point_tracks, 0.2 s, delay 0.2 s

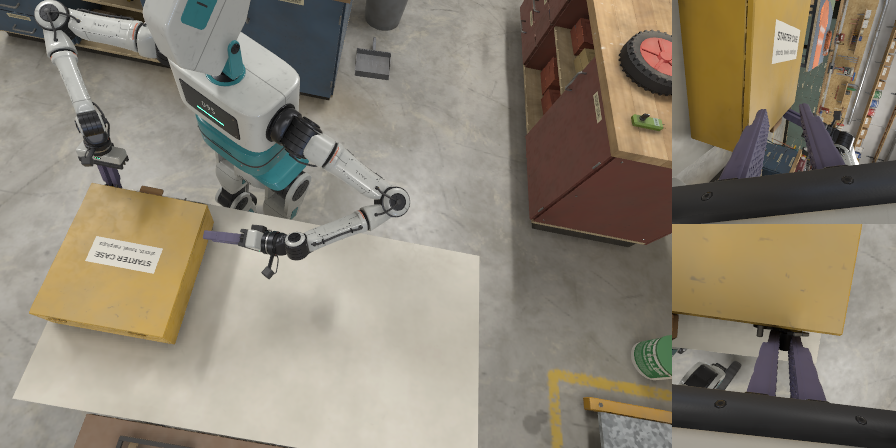R -726 -122 1340, -16 61 78, -98 -20 -4, 12. L -355 36 1174, -96 -9 26, -24 -19 -95, 39. Base. Camera 1330, 11 -41 -90
0: (103.6, 159.2, 1.247)
1: (118.8, 187.0, 1.341)
2: (109.0, 185.0, 1.340)
10: (249.5, 239.9, 1.142)
11: (206.1, 233.8, 1.146)
12: (216.9, 237.1, 1.202)
base: (0.000, 0.000, 0.000)

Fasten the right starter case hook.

0: (104.2, 158.0, 1.236)
1: (119.3, 186.7, 1.328)
2: (110.1, 184.9, 1.327)
10: (249.8, 239.9, 1.143)
11: (206.5, 233.9, 1.146)
12: (217.2, 237.2, 1.202)
